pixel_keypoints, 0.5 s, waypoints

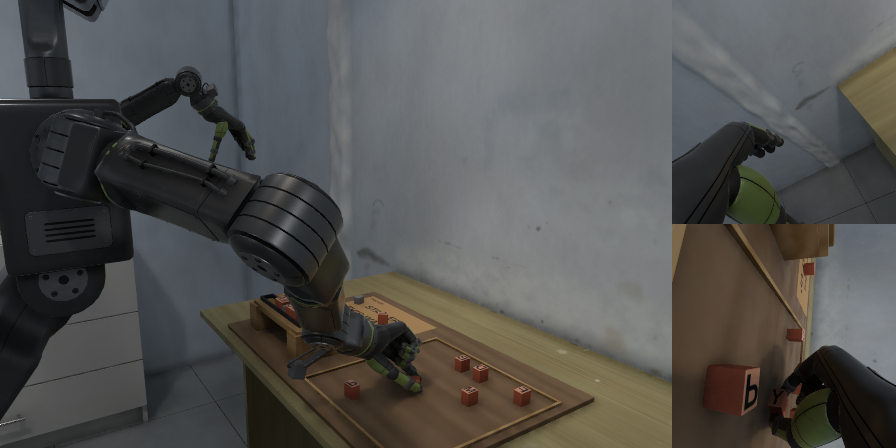R 132 265 883, 72 69 6, 16 -25 96, 7, tips 13 32 124, 15 64 125, 7 44 72, -10 40 64, -21 39 58. L -281 -182 1422, 1 98 20, -81 13 -58, 96, tips 15 12 123, 21 -106 124, 4 -106 125, -13 -107 122, -28 -104 102. Base. Camera 462, -1 -98 -20

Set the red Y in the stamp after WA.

R531631490574717499574708491t502504499i501496499m500500494r500501495l501501495 L394331500376400500415397500
